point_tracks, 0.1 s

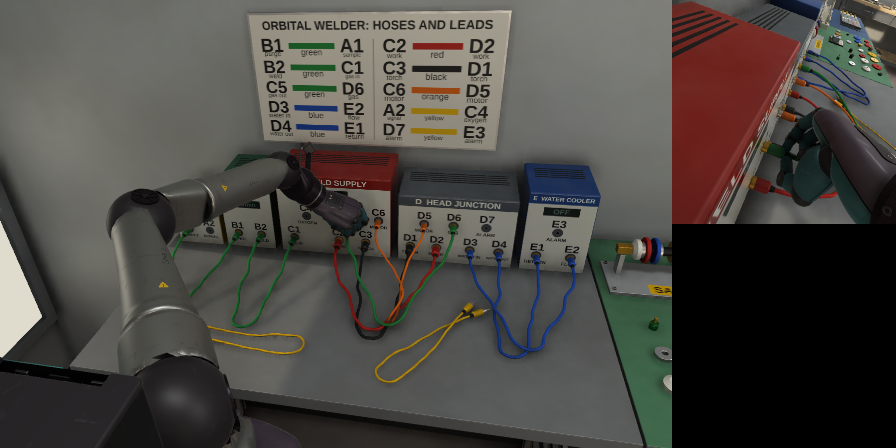R 29 12 1247, 13 60 79, 97 8 -22, 0, tips 13 38 106, 18 57 109, 6 45 63, -10 43 56, -22 41 51. Base. Camera 761, -5 -85 -53
0: (341.7, 194.8, 1.152)
1: (343.6, 227.8, 1.250)
2: (352.1, 228.5, 1.245)
3: (0.013, 0.038, 0.106)
4: (0.018, 0.057, 0.109)
5: (0.006, 0.045, 0.063)
6: (-0.010, 0.043, 0.056)
7: (-0.022, 0.041, 0.051)
base: (0.000, 0.000, 0.000)

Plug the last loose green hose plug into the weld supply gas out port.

0: (341.8, 194.2, 1.152)
1: (343.5, 227.0, 1.250)
2: (352.1, 227.6, 1.246)
3: (0.020, 0.055, 0.095)
4: (0.022, 0.037, 0.095)
5: (0.006, 0.045, 0.062)
